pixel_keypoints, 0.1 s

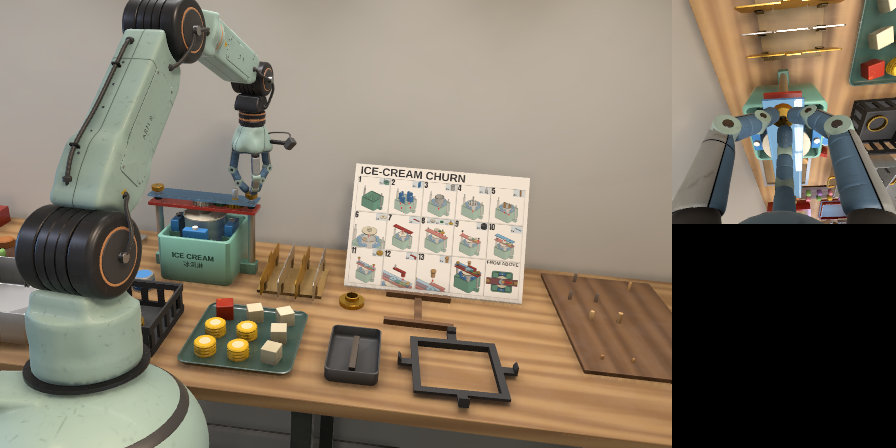R -196 -85 1344, -6 92 39, -66 25 -71, 12, tips 0 -15 147, 12 6 146, -12 8 146. Base. Camera 679, 5 -92 -39

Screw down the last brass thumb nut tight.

R416371502424445498407447506t500500500i500502501m499499501 B500500500
